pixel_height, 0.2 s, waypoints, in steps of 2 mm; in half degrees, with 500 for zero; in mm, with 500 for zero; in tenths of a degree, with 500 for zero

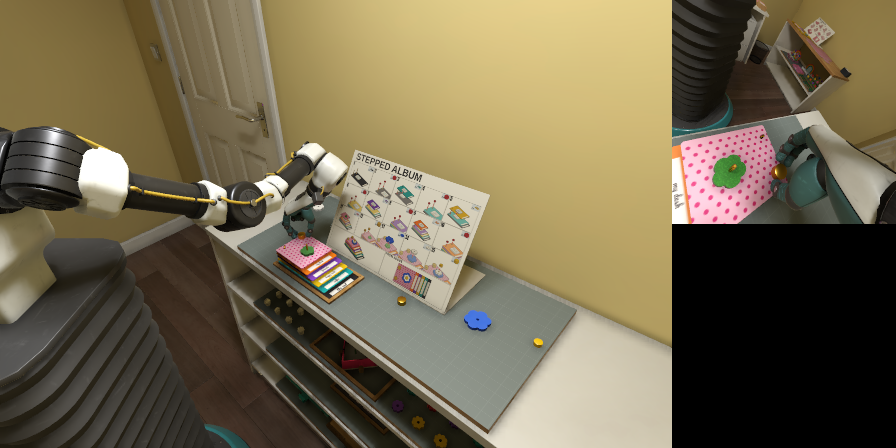R -158 672 969, 0 100 0, -99 0 17, 25, tips 14 27 124, 24 67 126, 6 67 125, -10 40 66, -22 39 60. Base. Camera 1558, -5 56 83, 100 8 0

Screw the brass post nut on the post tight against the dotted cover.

R300232443500500500490t501505500i500493499m500496500r500500499l500500500 B500500500
